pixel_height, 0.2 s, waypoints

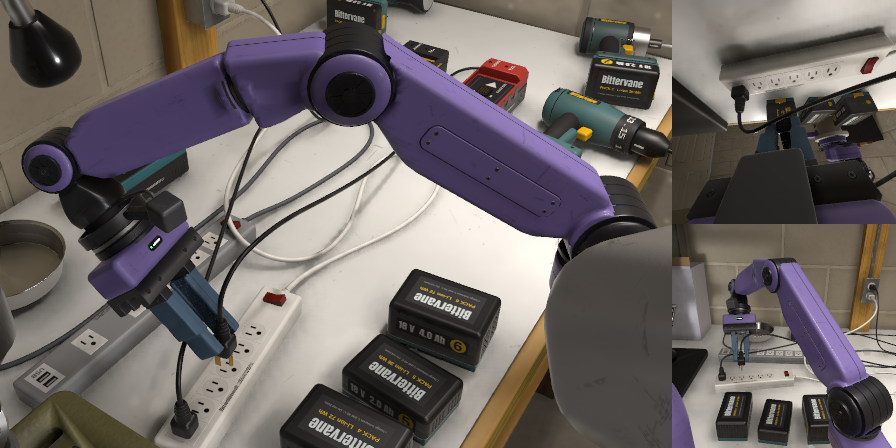R -116 540 506, 59 77 -25, 38 0 92, 21. Camera 649, 0 62 78, 100 0 0

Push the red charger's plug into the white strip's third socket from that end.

R202356074500500500479
